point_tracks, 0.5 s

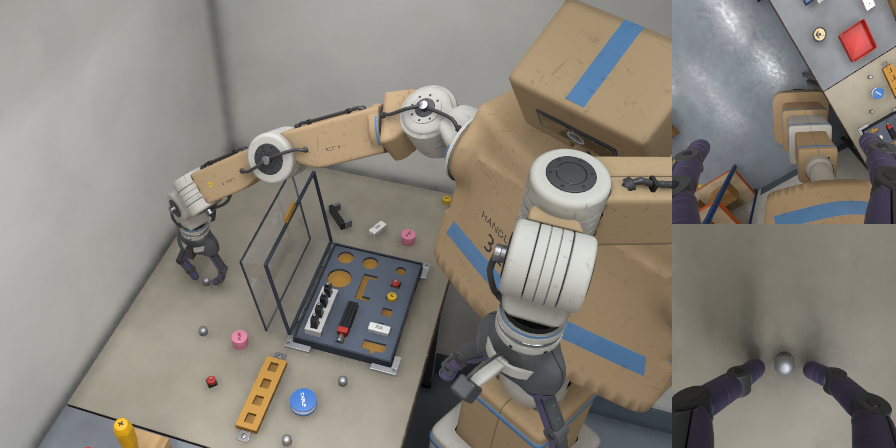R -292 118 1648, 1 70 71, 95 22 -22, 33, tips 0 -25 146, 0 25 147. L 173 201 774, -1 71 71, -66 -53 53, 126, tips 0 75 146, 0 -74 147. Base. Camera 1275, -1 -70 -71
0: (196.4, 239.1, 1.563)
1: (193.3, 273.3, 1.654)
2: (214.9, 278.8, 1.643)
3: (0.000, -0.025, 0.146)
4: (0.000, 0.025, 0.147)
10: (520.9, 347.1, 0.690)
11: (448.4, 370.1, 0.813)
12: (556.9, 464.2, 0.735)
13: (0.000, 0.075, 0.146)
14: (0.000, -0.074, 0.147)
base: (0.000, 0.000, 0.000)

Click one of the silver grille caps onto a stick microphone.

0: (197.3, 239.5, 1.567)
1: (196.0, 274.0, 1.657)
2: (213.3, 278.5, 1.648)
3: (0.000, -0.019, 0.146)
4: (0.000, 0.020, 0.147)
10: (521.0, 347.1, 0.690)
11: (448.5, 370.0, 0.813)
12: (557.0, 464.1, 0.736)
